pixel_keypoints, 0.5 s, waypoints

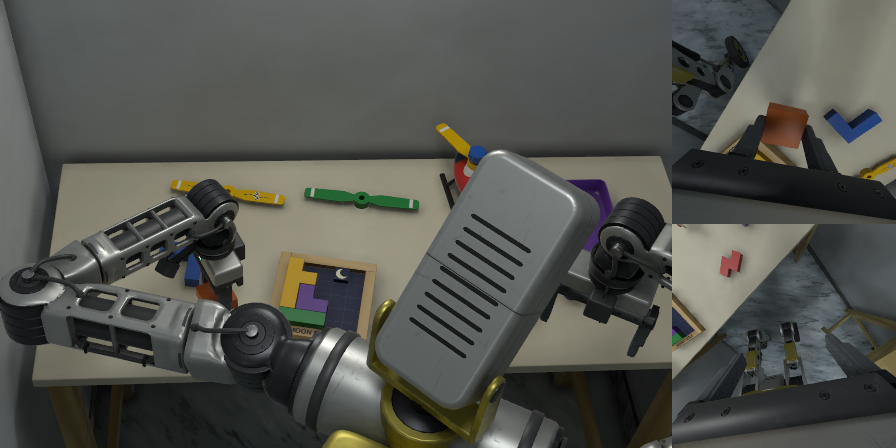R 339 139 1396, -5 63 77, 90 36 -25, 110. L -189 107 1655, -5 64 77, -47 -70 55, 50. Base. Camera 1448, 5 -64 -77

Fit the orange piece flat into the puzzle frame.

R773574500 L495536508493584507490627508 B500500500
